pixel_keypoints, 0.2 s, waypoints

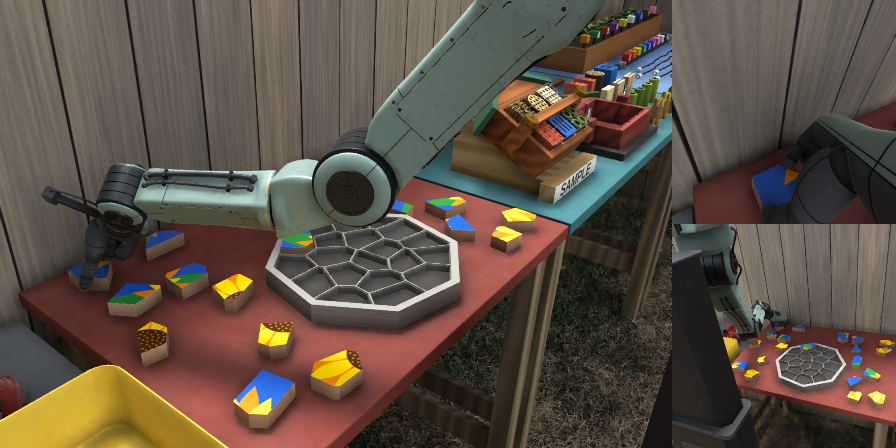R -413 73 1090, -46 78 42, 0 -47 88, 33, tips 20 19 149, 20 89 150, 8 53 81, -13 49 73. Base. Camera 606, 0 -88 -47

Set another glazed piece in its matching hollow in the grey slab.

R281477499255570505262552493t502519497i502482496m500500497r500501497
